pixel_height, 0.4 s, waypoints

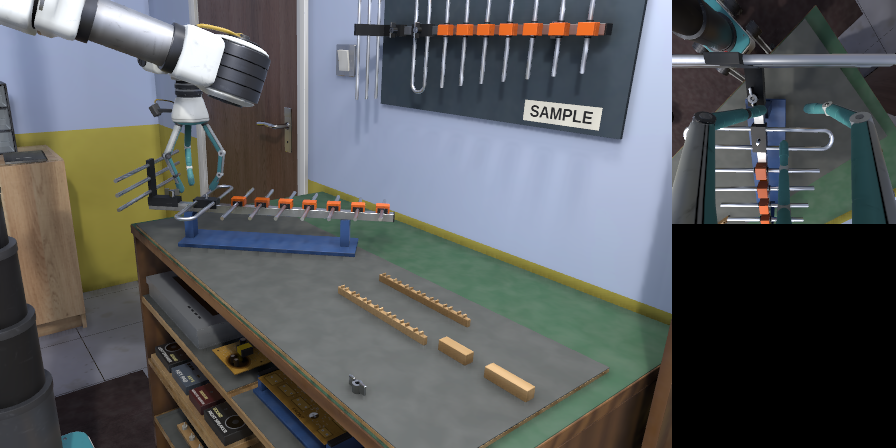R -326 324 1248, 0 100 0, 60 0 80, 67, tips 0 -37 199, 36 20 200, -36 20 199. Base. Camera 453, 1 32 95, 100 -2 0

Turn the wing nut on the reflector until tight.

R184186129500499500501t500497500i500500500m499500500 B500500500
